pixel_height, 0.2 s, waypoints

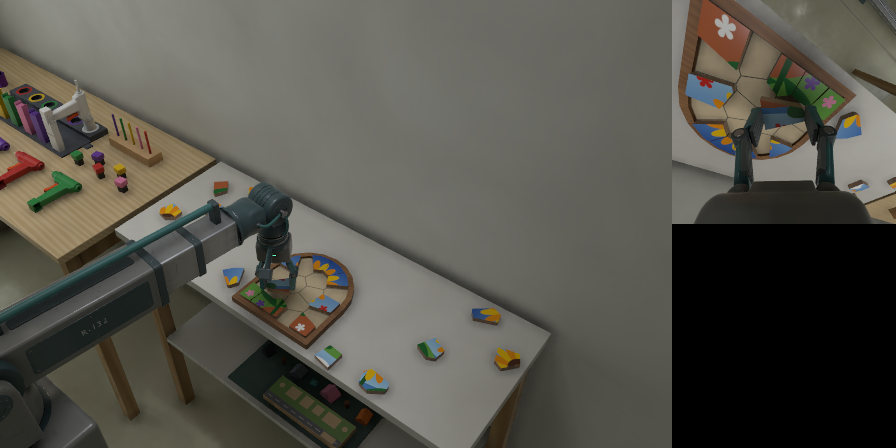R -151 1055 1002, 0 100 0, -100 -1 6, 53. Base. Camera 1116, -1 66 75, 100 2 0

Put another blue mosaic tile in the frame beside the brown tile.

R302296055499550499496
